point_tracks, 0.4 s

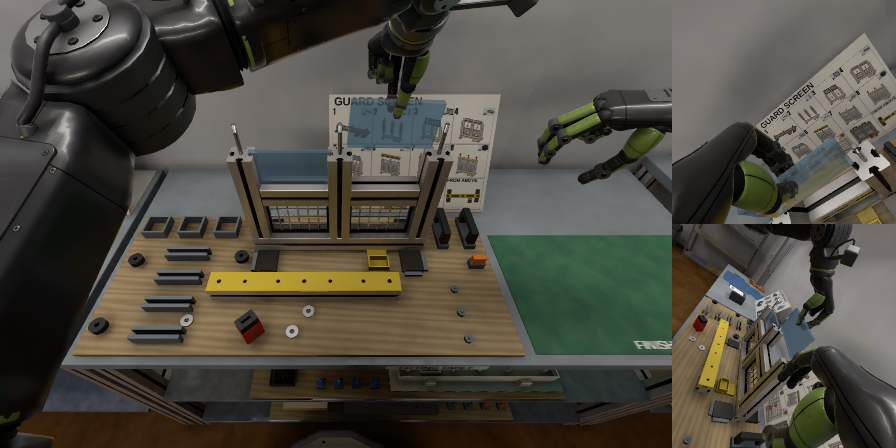R 338 -87 450, -32 53 79, -88 -47 -4, 53, tips 15 13 124, 23 81 125, 6 80 125, -10 40 66, -21 39 60. L 99 -189 495, -5 65 76, 0 76 -65, 3, tips 15 -36 125, 23 -55 126, 7 -54 126, -10 -43 56, -22 -42 51. Base. Head 0 49. Camera 626, 0 -66 -75
0: (661.4, 92.8, 0.356)
1: (588.0, 175.5, 0.452)
2: (545.4, 151.5, 0.449)
3: (0.015, 0.013, 0.124)
4: (0.023, 0.081, 0.125)
5: (0.006, 0.080, 0.125)
6: (-0.010, 0.040, 0.066)
7: (-0.021, 0.039, 0.060)
10: (414.6, 18.2, 0.404)
11: (397.5, 108.5, 0.487)
12: (395.6, 101.1, 0.502)
13: (0.015, -0.036, 0.125)
14: (0.023, -0.055, 0.126)
15: (0.007, -0.054, 0.126)
16: (-0.010, -0.043, 0.056)
17: (-0.022, -0.042, 0.051)
base: (0.000, 0.000, 0.000)
head: (0.000, 0.849)

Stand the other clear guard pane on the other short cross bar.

0: (661.6, 92.7, 0.356)
1: (588.2, 175.6, 0.452)
2: (545.4, 151.5, 0.449)
7: (-0.021, 0.040, 0.059)
10: (412.5, 22.5, 0.407)
11: (396.3, 110.7, 0.492)
12: (395.4, 104.3, 0.505)
13: (0.016, -0.049, 0.120)
14: (0.023, -0.050, 0.124)
15: (0.006, -0.046, 0.122)
16: (-0.010, -0.044, 0.056)
